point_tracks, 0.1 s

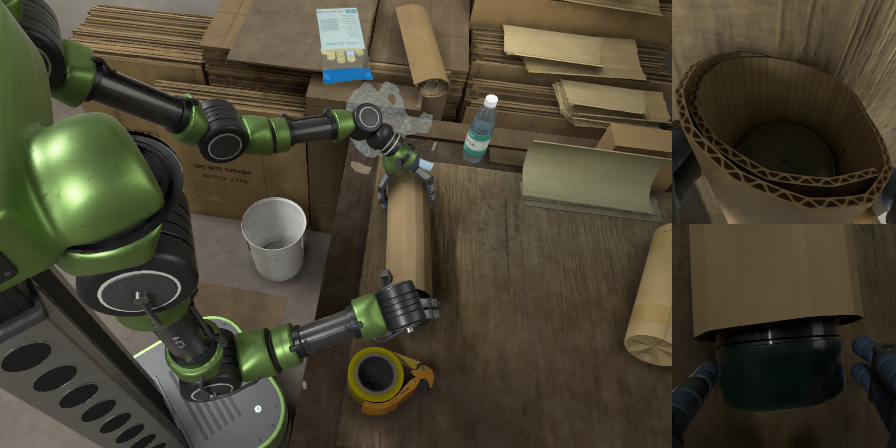R 162 196 1096, 50 16 85, 86 -23 -46, 103, tips 0 -60 146, 12 61 147, -12 61 147. L 184 -62 1274, 23 83 51, 95 -10 -28, 99, tips 0 59 146, 12 -57 147, -12 -58 147. Camera 1781, 2 -58 -82
0: (386.7, 311.4, 0.994)
1: (383.5, 316.1, 1.124)
2: (435.7, 307.8, 1.068)
3: (0.000, -0.060, 0.146)
4: (0.012, 0.061, 0.147)
5: (-0.012, 0.061, 0.147)
10: (399.1, 156.4, 1.213)
11: (430.6, 195.9, 1.257)
12: (384.0, 201.1, 1.291)
13: (0.000, 0.059, 0.146)
14: (0.012, -0.057, 0.147)
15: (-0.012, -0.058, 0.147)

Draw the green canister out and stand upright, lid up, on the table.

0: (387.8, 312.0, 0.995)
1: (385.2, 316.0, 1.125)
2: (435.4, 307.9, 1.071)
3: (0.000, -0.058, 0.145)
4: (0.012, 0.058, 0.147)
5: (-0.012, 0.058, 0.147)
10: (399.1, 156.8, 1.214)
11: (427.6, 196.6, 1.260)
12: (386.9, 201.1, 1.289)
13: (0.000, 0.054, 0.147)
14: (0.012, -0.053, 0.148)
15: (-0.012, -0.052, 0.148)
